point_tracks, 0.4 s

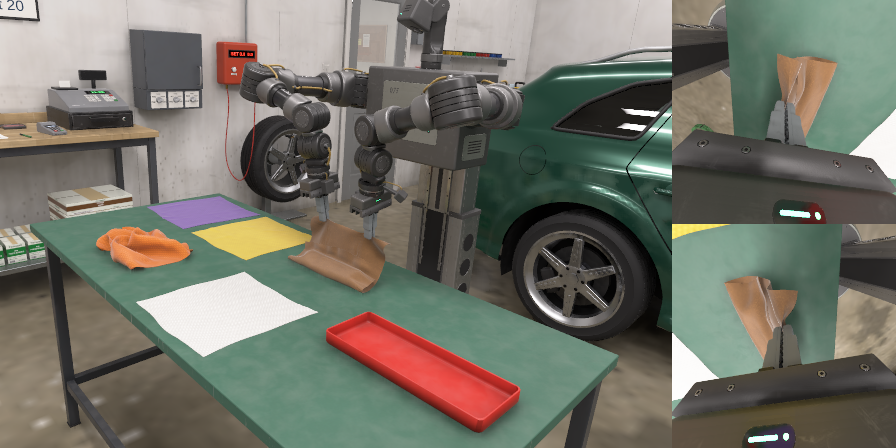R -34 -22 1517, 12 94 33, 72 -31 62, 2. L 89 25 1395, -1 88 47, -73 31 -61, 2. Base. Camera 1389, 5 -95 -31
0: (317.7, 175.5, 1.478)
1: (320.3, 216.6, 1.511)
2: (325.8, 214.4, 1.524)
10: (370.6, 191.3, 1.338)
11: (365.6, 233.7, 1.388)
12: (371.4, 231.0, 1.401)
base: (0.000, 0.000, 0.000)

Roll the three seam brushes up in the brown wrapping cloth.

0: (315.0, 171.7, 1.466)
1: (318.0, 213.2, 1.500)
2: (323.2, 211.1, 1.512)
10: (367.9, 187.4, 1.327)
11: (362.5, 230.5, 1.376)
12: (369.2, 227.4, 1.392)
